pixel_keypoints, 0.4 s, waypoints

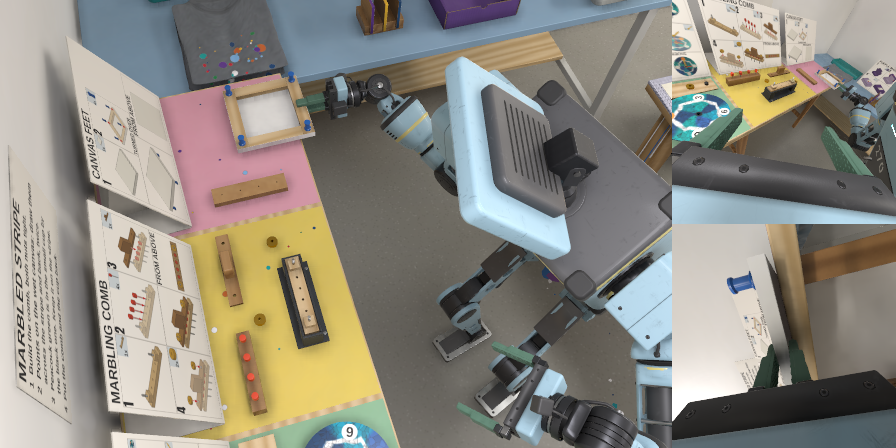R -91 -308 1697, -96 24 -13, 0 51 86, 15. L 245 258 1083, -73 -27 63, 55 -78 30, 110. Base. Camera 1321, 0 -51 -86

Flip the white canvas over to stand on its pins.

R504284464459294467459301460 L711777500 B500501500
